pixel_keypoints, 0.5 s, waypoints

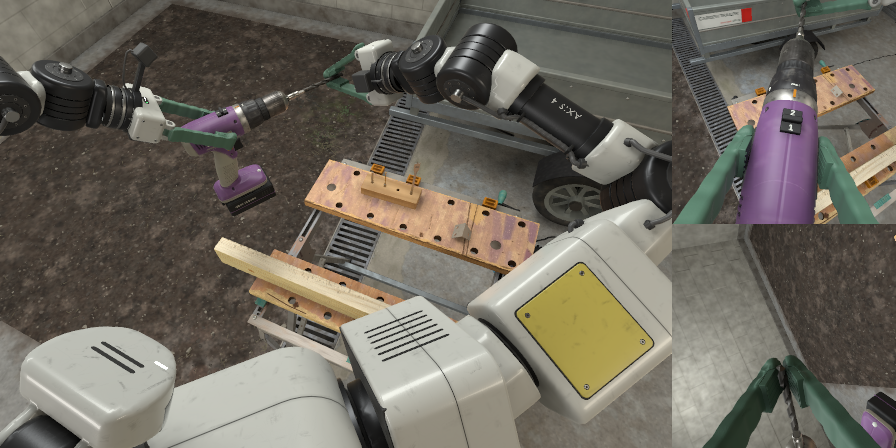R -4 -293 786, -59 -25 77, 31 81 50, 1. L -217 -176 736, 70 2 72, 50 70 -51, 55. Camera 948, -6 -55 -83

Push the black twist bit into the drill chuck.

R538274500498273501500284498 L316337494389372498376341491
